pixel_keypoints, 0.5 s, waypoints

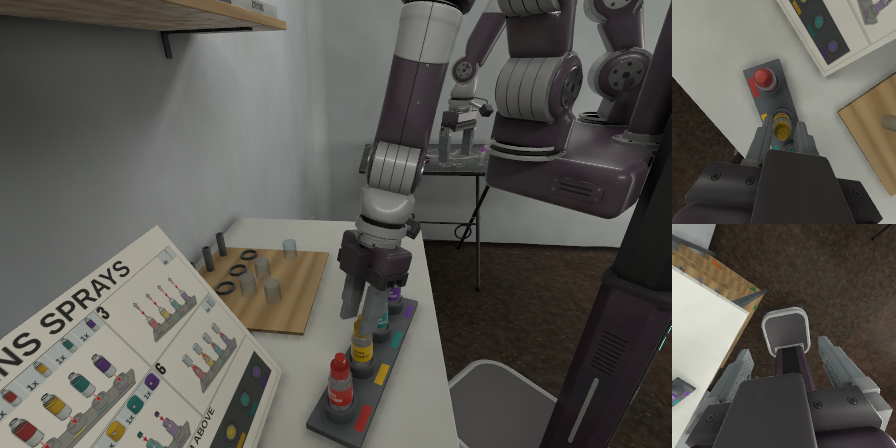R 344 -201 987, 3 90 44, 80 -29 53, 94. L 34 138 504, -19 94 29, -59 -34 74, 32. Base. Camera 1284, -3 -90 -44

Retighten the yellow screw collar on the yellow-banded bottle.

R622330500 L526534536508648479542651544 B500500500
